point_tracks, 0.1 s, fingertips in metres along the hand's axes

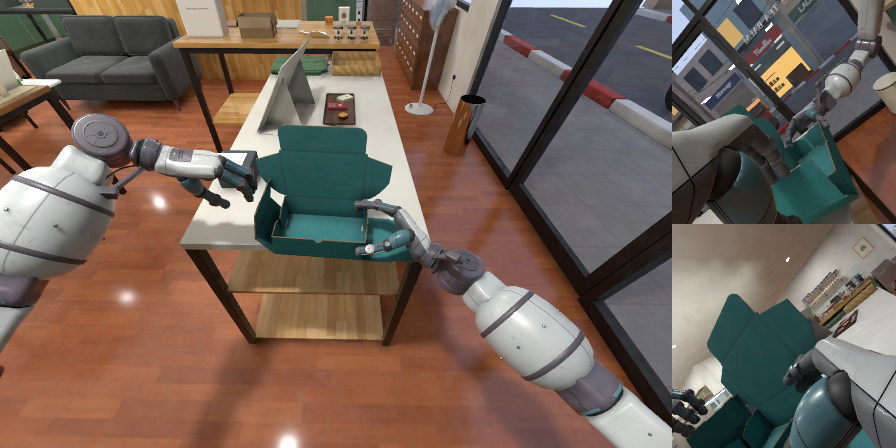R 66 9 676, -99 4 12, 2 -88 47, 109, tips 21 -6 153, 30 123 155, 6 123 154. L -239 -62 631, 38 49 79, -92 29 26, 50, tips 21 -23 153, 30 -92 154, 6 -95 155. Base. Head 0 47. Camera 1373, 0 -68 -73
0: (409.0, 224.5, 0.661)
1: (361.5, 249.8, 0.645)
2: (360.2, 205.0, 0.706)
3 thumb: (0.021, -0.006, 0.153)
4 index: (0.030, 0.123, 0.155)
5 middle: (0.006, 0.123, 0.154)
10: (194.3, 163.5, 0.536)
11: (222.6, 201.5, 0.640)
12: (246.7, 192.2, 0.621)
13 thumb: (0.021, -0.023, 0.153)
14 index: (0.030, -0.092, 0.154)
15 middle: (0.006, -0.095, 0.155)
base: (0.000, 0.000, 0.000)
head: (-0.002, 0.822)

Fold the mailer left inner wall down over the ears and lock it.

0: (408.9, 225.5, 0.666)
1: (361.7, 249.7, 0.649)
2: (360.4, 206.9, 0.711)
3 thumb: (0.021, -0.004, 0.154)
4 index: (0.030, 0.123, 0.154)
5 middle: (0.001, 0.120, 0.155)
10: (192.3, 170.7, 0.563)
11: (225.0, 205.1, 0.666)
12: (245.2, 197.1, 0.638)
13 thumb: (0.021, -0.023, 0.154)
14 index: (0.030, -0.091, 0.154)
15 middle: (0.006, -0.094, 0.155)
head: (-0.004, 0.821)
